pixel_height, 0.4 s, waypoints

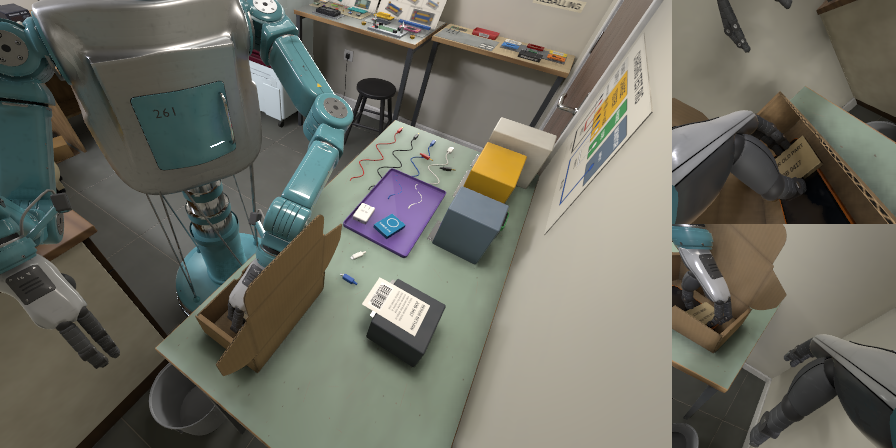R -339 492 205, 0 100 0, 74 0 -67, 96, tips 15 -12 123, 21 106 124, 4 106 125. L -126 616 300, 0 100 0, 54 0 84, 45, tips 15 -14 124, 22 -74 125, 4 -75 125. Base. Camera 644, 5 74 67, 100 -7 0

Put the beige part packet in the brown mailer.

R090326152 L252311027500500500511t500506500i500490500m500493500 B500500500
